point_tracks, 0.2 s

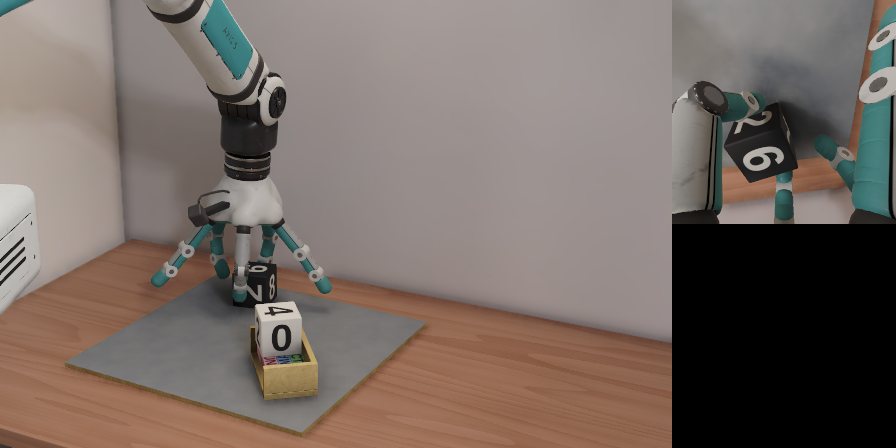R -128 74 1497, -9 93 36, -6 -36 93, 63, tips 0 -39 146, 106 -34 135, 23 31 146, -23 33 146, -110 -36 131. Base. Camera 618, 1 -94 -34
0: (244.5, 193.8, 1.455)
1: (238.7, 291.1, 1.459)
2: (240.0, 265.8, 1.536)
3: (0.000, -0.039, 0.146)
4: (0.106, -0.034, 0.135)
5: (0.023, 0.031, 0.146)
6: (-0.023, 0.033, 0.146)
7: (-0.110, -0.036, 0.131)
base: (0.000, 0.000, 0.000)

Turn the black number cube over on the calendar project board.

0: (254.9, 186.8, 1.449)
1: (240.6, 283.4, 1.455)
2: (241.5, 256.9, 1.531)
3: (0.000, -0.040, 0.146)
4: (0.110, -0.036, 0.131)
6: (-0.023, 0.033, 0.147)
7: (-0.113, -0.036, 0.130)
